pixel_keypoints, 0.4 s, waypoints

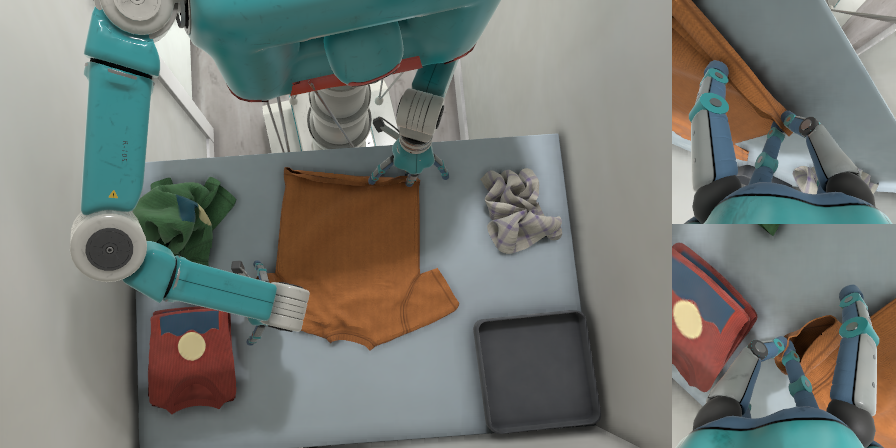R -162 156 1076, -38 10 92, 92 11 37, 0, tips 0 -3 123, 76 0 122, 0 3 127, -75 0 122. L 152 -96 1126, 3 46 89, -6 -89 46, 0, tips 0 5 125, 76 0 122, 0 -6 128, -75 0 122. Base. Camera 1932, 0 -13 -99

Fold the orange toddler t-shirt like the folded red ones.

R431620506411616506421617506t500533467i500500500m500449441r500500500 L577379500571422501572438499t500463465i500500500m500554439r500500500 B500500500
